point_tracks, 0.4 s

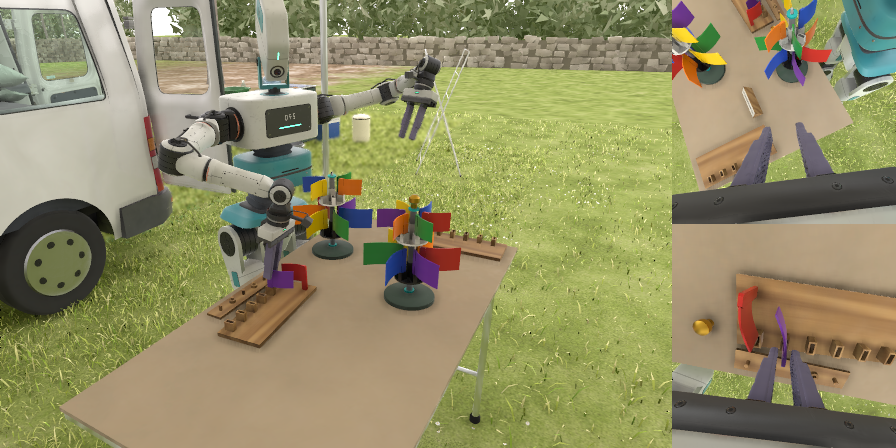R -191 141 1408, -18 88 44, -42 34 -84, 20. L 259 -322 1754, -31 95 8, -68 -28 68, 38. Base. Camera 1527, -1 -93 -38
0: (274.7, 235.5, 1.355)
1: (273.2, 268.3, 1.425)
2: (265.9, 274.1, 1.391)
10: (416.9, 102.5, 1.744)
11: (400.2, 133.2, 1.774)
12: (412.6, 135.7, 1.735)
base: (0.000, 0.000, 0.000)

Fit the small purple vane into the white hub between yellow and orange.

0: (274.7, 235.5, 1.355)
1: (271.4, 269.7, 1.416)
2: (267.8, 272.6, 1.400)
